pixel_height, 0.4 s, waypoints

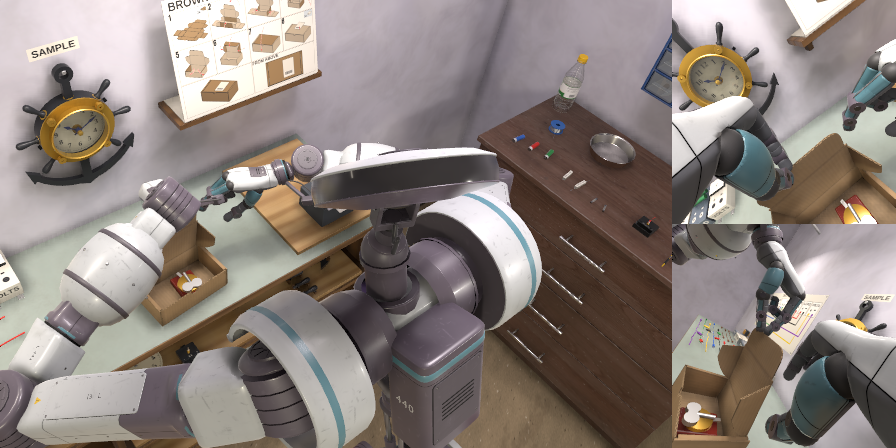R -168 1183 1087, -60 77 -20, -74 -64 -23, 35, tips 21 20 153, 21 96 155, 9 54 93. L -276 1122 978, -7 99 10, 54 12 -83, 0, tips 21 -49 153, 26 -65 154, 9 -55 85. Base. Camera 1367, 8 74 67, 99 -11 0

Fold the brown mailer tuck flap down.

R216209185500500500501t500500500i500500500m500500500 L173238228514500509500t500498499i500499500m500500500 B500500500
